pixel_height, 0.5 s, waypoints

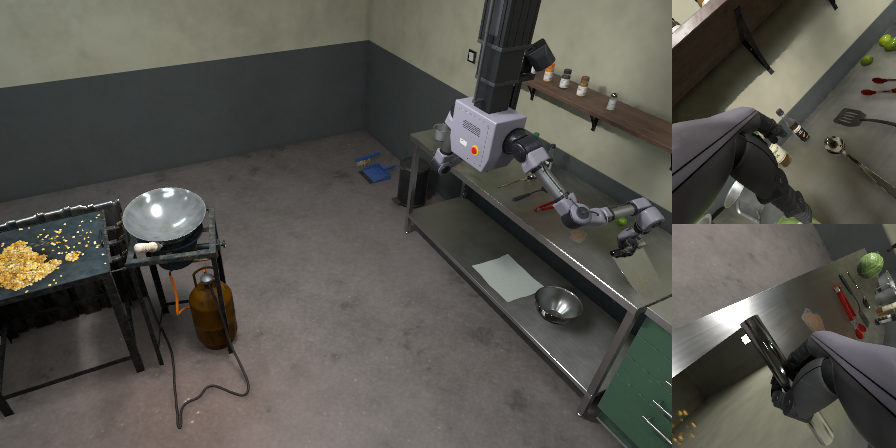R 1332 1407 1711, 36 92 -15, -53 33 78, 6, tips 16 34 123, 21 56 125, 5 55 124, -12 56 121, -30 55 108. L 978 1294 2498, 31 94 15, -93 33 -15, 93, tips 15 8 124, 25 -101 126, 5 -101 125, -16 -101 122, -39 -98 105. Base. Camera 1595, 0 59 80, 100 -1 0

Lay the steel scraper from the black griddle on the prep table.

R619257136523508514495t500499500i500502499m500502500r500503500l500502500 L506146301500500500499t500500500i501499500m500500500r500500500l500499500 B500500500
